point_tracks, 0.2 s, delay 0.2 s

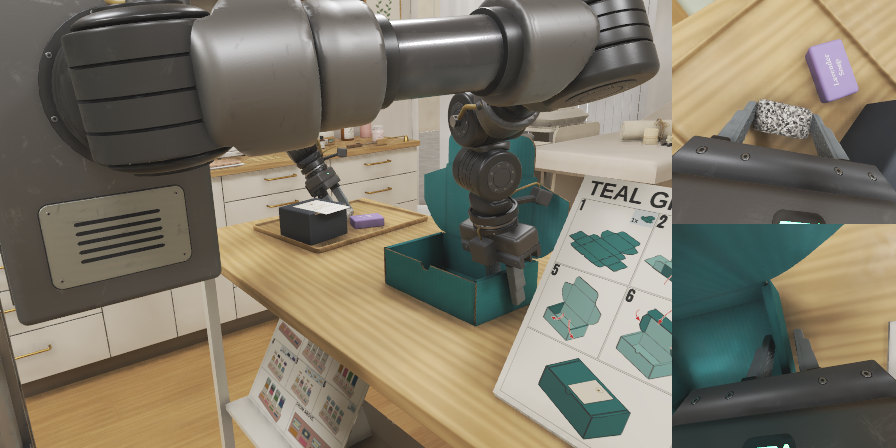R 268 106 837, 28 86 42, 55 21 -81, 28. L 19 -31 1404, 55 83 7, -30 28 -91, 74. Base. Camera 1271, -5 -96 -28
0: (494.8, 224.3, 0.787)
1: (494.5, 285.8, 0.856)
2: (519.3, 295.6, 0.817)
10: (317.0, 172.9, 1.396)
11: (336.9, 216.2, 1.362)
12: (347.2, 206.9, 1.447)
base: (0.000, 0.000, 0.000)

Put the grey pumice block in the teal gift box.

0: (494.5, 187.5, 0.771)
1: (492.9, 254.4, 0.839)
2: (518.8, 262.3, 0.800)
10: (316.0, 153.4, 1.381)
11: (336.5, 196.2, 1.351)
12: (346.0, 188.7, 1.429)
